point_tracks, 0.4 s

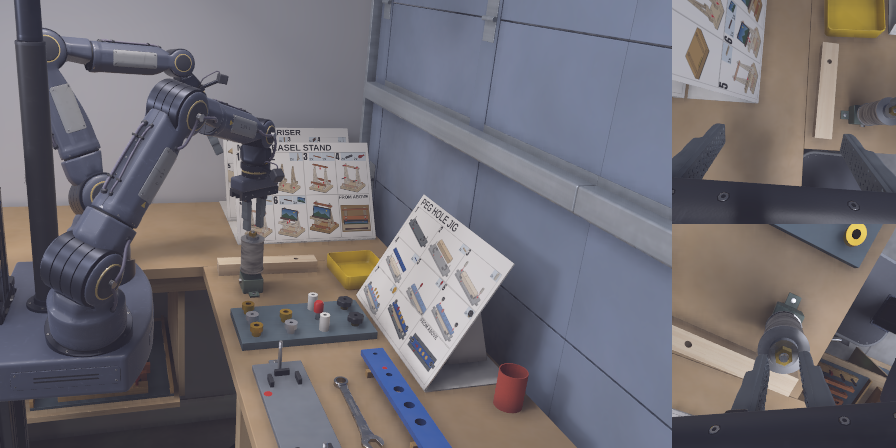R -199 -1 1644, -7 94 34, -69 20 -70, 28. L -313 -208 1773, 34 84 43, 28 34 -90, 110. Base. Camera 747, 7 -94 -34
0: (254.0, 174.7, 1.604)
1: (260.0, 220.8, 1.661)
2: (244.5, 224.7, 1.627)
10: (194.5, 100.5, 1.722)
11: (217.4, 149.1, 1.715)
12: (211.3, 137.1, 1.831)
base: (0.000, 0.000, 0.000)

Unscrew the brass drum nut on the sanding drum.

0: (253.5, 181.1, 1.609)
1: (259.4, 226.8, 1.666)
2: (244.0, 230.8, 1.633)
